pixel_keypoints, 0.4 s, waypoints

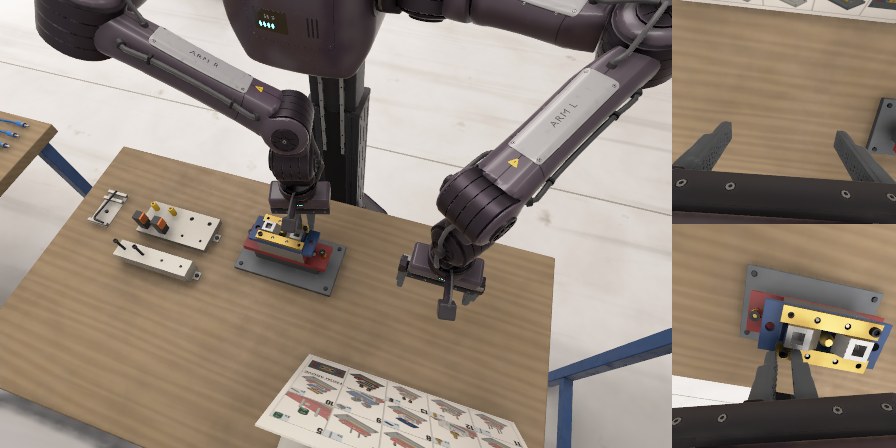R -65 -2 816, 2 49 87, -100 -1 3, 14. L 178 119 714, 3 49 87, -95 -25 17, 110. Base. Camera 857, -3 -49 -87

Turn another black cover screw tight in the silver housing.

R463449500473497500463497500 L610555500 B500500500
